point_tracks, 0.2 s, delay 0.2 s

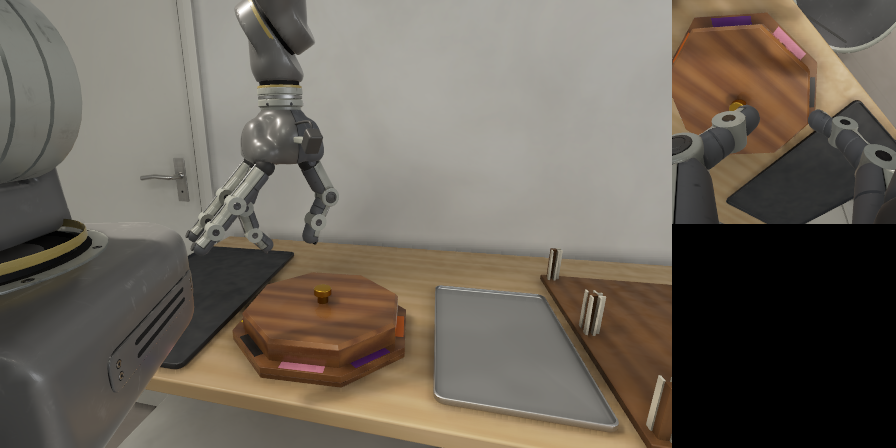R -71 14 545, 2 96 27, -89 14 -44, 46, tips 0 -36 176, 30 125 157, 0 34 178, -30 125 157. Base. Camera 1193, -2 -96 -27
0: (282.3, 149.8, 0.512)
1: (307.7, 229.1, 0.560)
2: (265.1, 236.0, 0.531)
3: (0.000, -0.036, 0.176)
4: (0.030, 0.125, 0.157)
5: (0.000, 0.034, 0.178)
6: (-0.030, 0.125, 0.157)
base: (0.000, 0.000, 0.000)

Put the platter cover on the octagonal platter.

done
